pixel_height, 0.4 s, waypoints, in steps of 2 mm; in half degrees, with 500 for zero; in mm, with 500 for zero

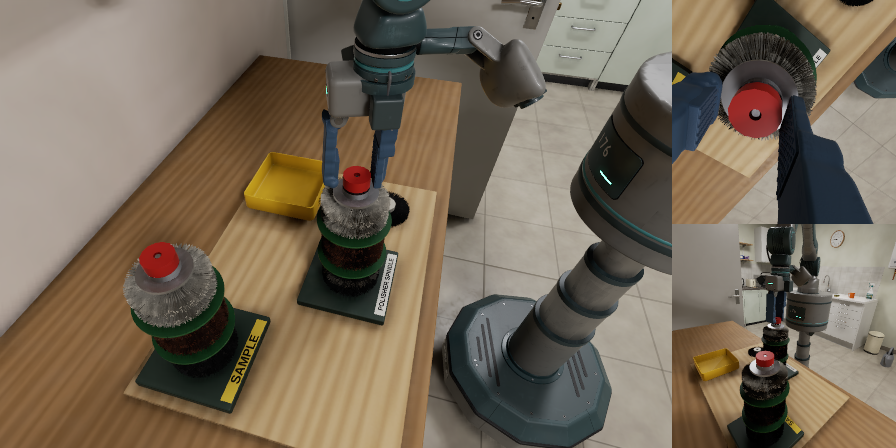R 53 339 400, 0 100 0, 100 0 10, 46. Camera 1443, 1 74 67, 100 -1 0

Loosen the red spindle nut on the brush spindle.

R368182552499604500500
